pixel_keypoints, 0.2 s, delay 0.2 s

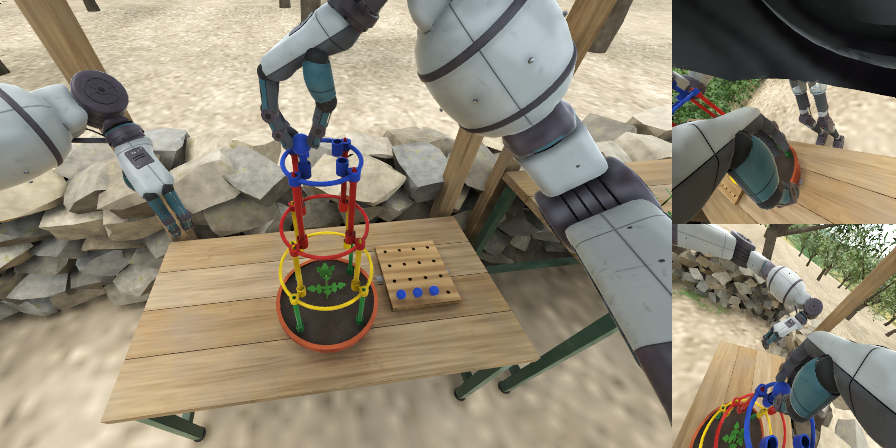R -55 -141 432, 0 70 71, -97 -18 17, 19, tips 22 39 153, 33 78 155, 8 78 155. L -368 -11 605, 1 71 70, -77 -44 46, 56, tips 22 -19 153, 33 -96 154, 9 -96 154. Head 3 46. Camera 909, 0 -70 -72

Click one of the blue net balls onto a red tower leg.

R457241507472371508458368502t504531488i497482494m500485494 L308424500328481498343501503t500500500i500500500m500500500
